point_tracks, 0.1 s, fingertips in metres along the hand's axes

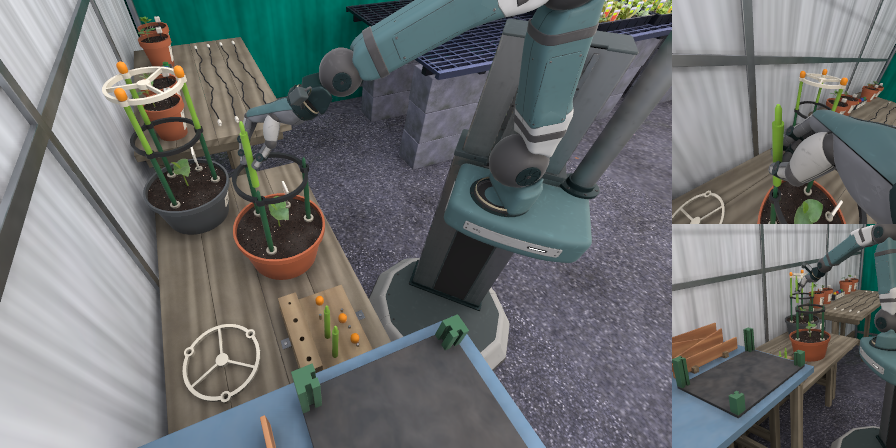R -166 -126 653, -37 88 29, -82 -45 36, 6, tips 15 35 124, 25 56 126, 6 57 125. Base. Camera 813, 1 -67 -74
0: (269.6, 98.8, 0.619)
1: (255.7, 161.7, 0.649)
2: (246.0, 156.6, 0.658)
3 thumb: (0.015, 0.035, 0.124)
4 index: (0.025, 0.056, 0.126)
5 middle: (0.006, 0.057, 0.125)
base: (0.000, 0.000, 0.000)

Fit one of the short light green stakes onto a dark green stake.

0: (270.2, 100.0, 0.621)
1: (254.6, 162.0, 0.651)
2: (247.3, 158.0, 0.659)
3 thumb: (0.018, 0.048, 0.120)
4 index: (0.023, 0.048, 0.123)
5 middle: (0.005, 0.051, 0.122)
